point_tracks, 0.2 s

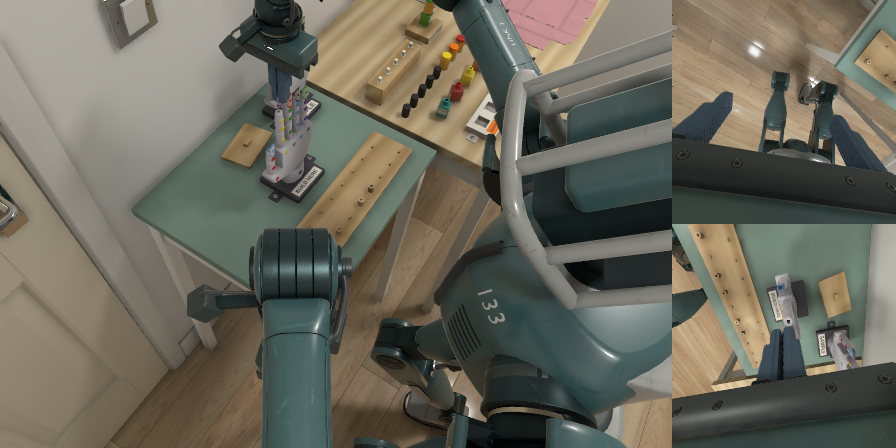R -91 -216 853, -6 54 84, -84 -48 24, 3. L -42 146 578, -5 54 84, 24 -81 53, 110. Base. Camera 877, 5 -54 -84
0: (277.4, 29.8, 0.751)
1: (285.5, 94.6, 0.850)
2: (274.3, 88.9, 0.855)
10: (296.3, 311.4, 0.477)
11: (312.8, 301.8, 0.613)
12: (279.6, 412.2, 0.544)
base: (0.000, 0.000, 0.000)

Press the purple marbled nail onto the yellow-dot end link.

0: (278.6, 37.1, 0.763)
1: (285.8, 99.8, 0.862)
2: (276.0, 94.8, 0.867)
10: (296.3, 311.4, 0.477)
11: (312.9, 301.8, 0.613)
12: (279.6, 412.2, 0.543)
